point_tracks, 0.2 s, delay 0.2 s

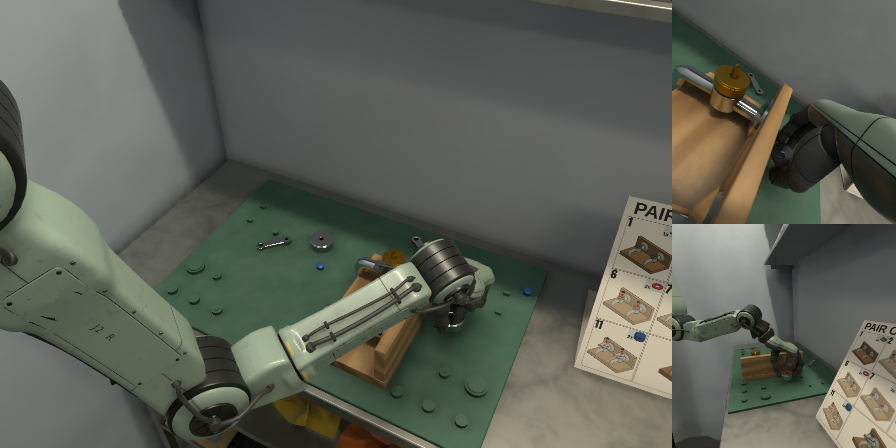R 203 159 1007, 4 75 66, 56 -56 61, 41, tips 19 26 148, 30 87 150, 8 87 150, -13 50 68. Base. Camera 841, -3 -75 -66
0: (457.2, 265.5, 0.928)
1: (442.2, 324.7, 0.989)
2: (457.5, 301.7, 1.026)
3: (0.019, 0.026, 0.148)
4: (0.030, 0.087, 0.150)
5: (0.008, 0.087, 0.150)
6: (-0.013, 0.050, 0.068)
base: (0.000, 0.000, 0.000)

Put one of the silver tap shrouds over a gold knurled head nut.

0: (457.2, 249.2, 0.898)
1: (446.2, 306.9, 0.967)
2: (458.2, 288.4, 0.994)
3: (0.020, 0.037, 0.146)
4: (0.030, 0.082, 0.149)
5: (0.008, 0.081, 0.148)
6: (-0.014, 0.051, 0.067)
